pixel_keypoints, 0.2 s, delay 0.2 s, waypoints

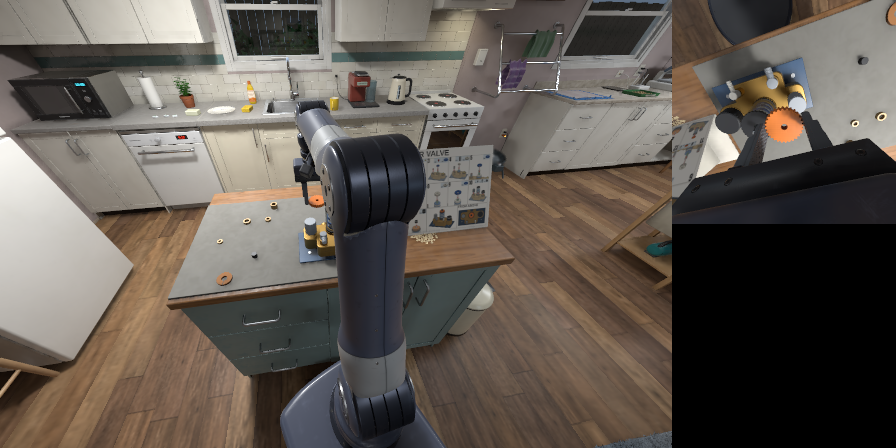R -55 -73 656, -1 74 67, -99 9 -11, 51. Base. Camera 1499, 0 -74 -67

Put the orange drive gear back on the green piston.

R497401523507456518486459521 B500500500
